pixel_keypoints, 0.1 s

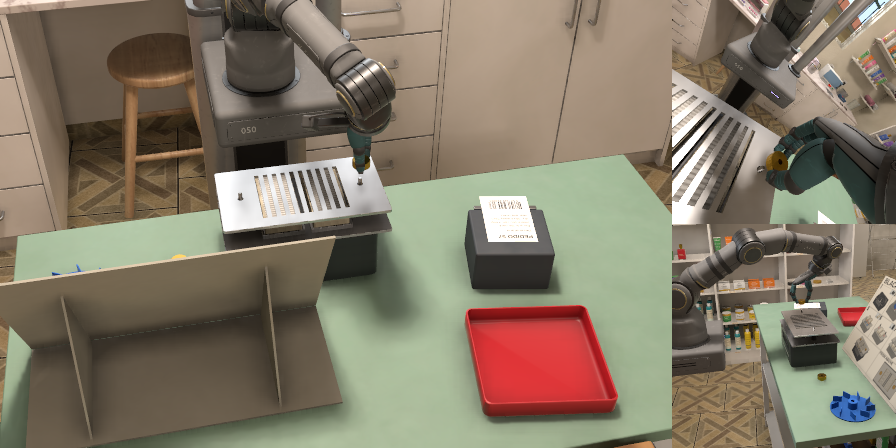R 38 -98 1373, 0 77 63, 11 -63 77, 21, tips 11 22 104, 20 55 105, 6 56 105. Base. Camera 1748, 0 -77 -64

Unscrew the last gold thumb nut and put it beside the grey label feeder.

R530293493524401499534389488t503520494i498489496m499490496
